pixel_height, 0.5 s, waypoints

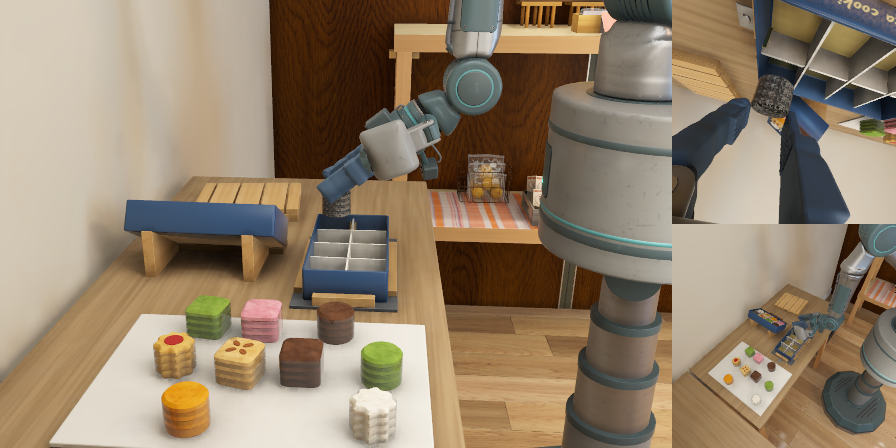R -9 313 974, -78 62 5, -7 0 -100, 42. Base. Camera 416, 0 35 94, 100 0 0

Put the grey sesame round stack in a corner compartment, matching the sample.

R327209073500500501499 B500500500
